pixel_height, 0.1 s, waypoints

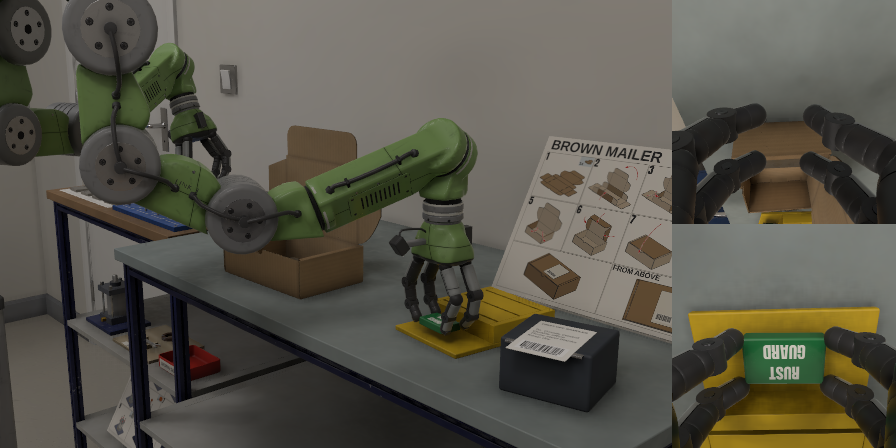R 155 425 1176, 0 100 0, -54 0 84, 51, tips 19 -33 146, 18 34 146, -18 33 146, -18 -33 146. L -266 308 1695, 31 92 -23, 74 -9 66, 23, tips 19 20 146, 18 -20 146, -18 -20 146, -18 20 146. Base. Camera 462, 0 23 97, 100 1 0

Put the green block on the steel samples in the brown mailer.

R440296068500499500485t500509499i500487498m500488498r500512498 L208179154500499500500t500500500i500500500m500500500r500500500 B501500500
